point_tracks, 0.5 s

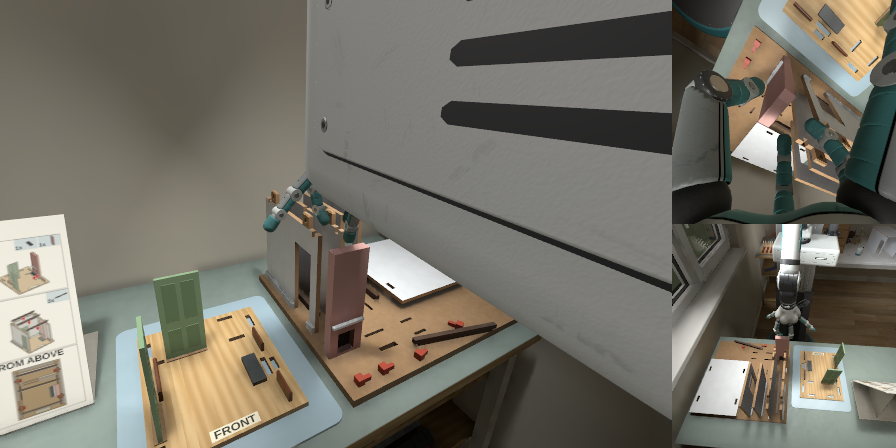R 8 -3 526, -6 93 37, -25 -37 89, 57, tips 0 -44 147, 112 -36 129, 19 27 147, -19 27 147, -112 -37 129. Base. Camera 469, 5 -93 -36
0: (345.5, 143.6, 0.481)
1: (347.1, 230.4, 0.491)
2: (334.1, 212.5, 0.560)
3: (0.000, -0.044, 0.147)
4: (0.112, -0.036, 0.129)
5: (0.019, 0.027, 0.147)
6: (-0.019, 0.027, 0.147)
7: (-0.112, -0.037, 0.129)
base: (0.000, 0.000, 0.000)

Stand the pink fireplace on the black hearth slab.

0: (355.2, 170.9, 0.512)
1: (359.1, 248.8, 0.533)
2: (340.1, 235.7, 0.577)
3: (0.000, -0.032, 0.146)
5: (0.015, 0.021, 0.146)
6: (-0.014, 0.020, 0.145)
7: (-0.112, -0.036, 0.130)
